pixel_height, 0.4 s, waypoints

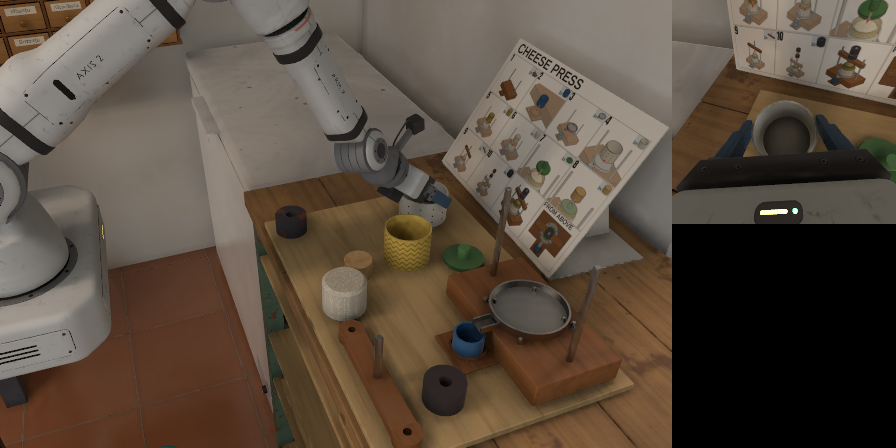R 161 625 976, 56 66 50, 66 2 -75, 89. Camera 694, -1 58 81, 100 1 0

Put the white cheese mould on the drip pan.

R429165139500500500491
